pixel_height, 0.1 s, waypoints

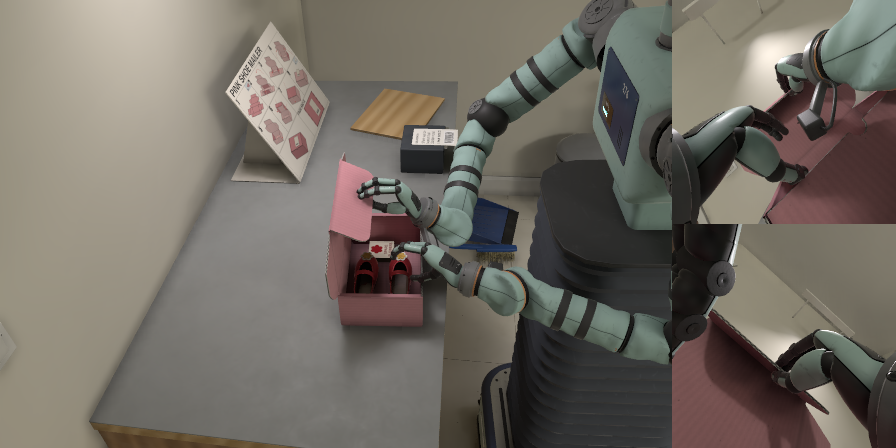R -7 726 931, -100 0 2, 0 -100 0, 2, tips 13 35 103, 18 48 105, 4 51 107. L 65 822 838, -75 56 36, 51 83 -24, 50, tips 13 -8 105, 17 -71 106, 4 -71 105. Base. Camera 937, -5 64 76, 100 8 0

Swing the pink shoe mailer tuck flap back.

R364198210500500494499t501511496i499490496m500490496 L405265114499500499501t499500500i500501500m500502500 B500501500
